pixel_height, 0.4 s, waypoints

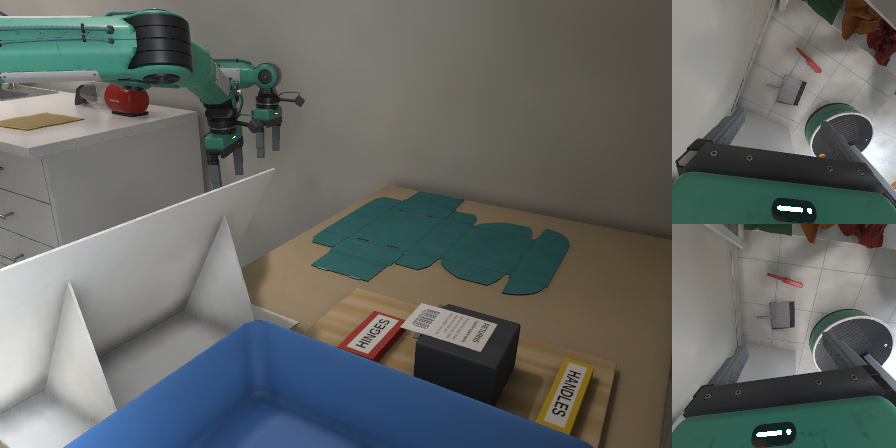R -260 412 1295, 2 100 7, -26 8 -96, 110. L -194 412 1568, -2 100 -7, -25 -8 -97, 110. Base. Camera 511, 0 38 93, 100 0 0

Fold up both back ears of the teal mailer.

R228178099500500501500 L267149099500500500500 B590460452
